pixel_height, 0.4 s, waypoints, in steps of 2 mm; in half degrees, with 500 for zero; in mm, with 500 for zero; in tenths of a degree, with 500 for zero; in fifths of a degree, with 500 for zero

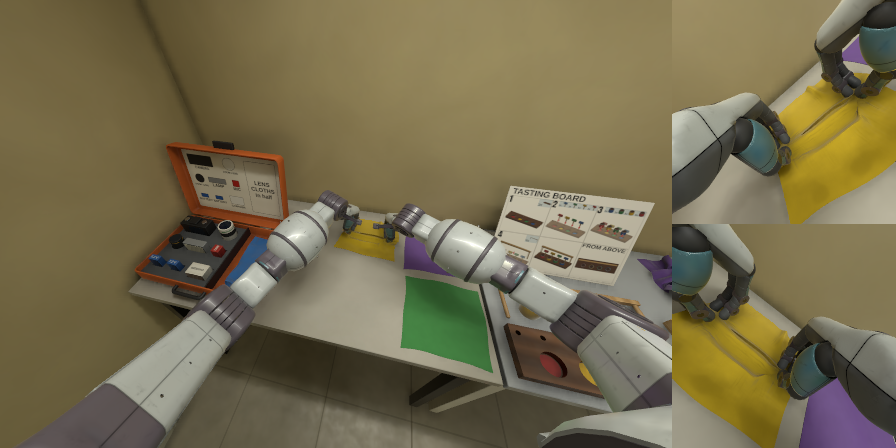R 220 706 619, 0 100 1, 11 -1 99, 1, tips 23 52 148, 30 74 152, 6 75 152. L 57 705 668, 0 100 1, -44 1 -90, 5, tips 24 -51 148, 30 -78 152, 6 -76 152. Base. Head -5 45. Camera 1524, 0 71 71, 100 0 0

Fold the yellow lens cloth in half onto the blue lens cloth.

R388239407499500500499t501510497i499488497m500493499 L348230407499500501495t500490497i499514497m500507499 B500500500
